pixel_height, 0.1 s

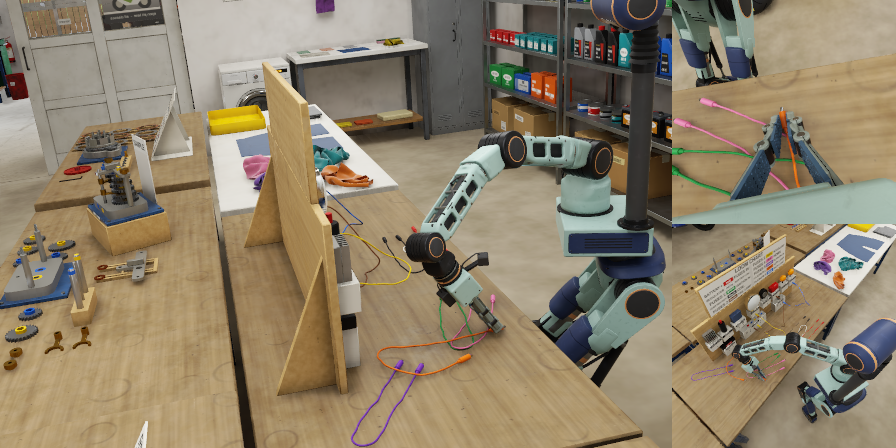R 291 830 1492, 54 82 19, 33 0 -95, 10. Base. Camera 855, -3 34 94, 100 10 0

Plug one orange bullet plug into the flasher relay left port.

R492319034500500500490 B500500500
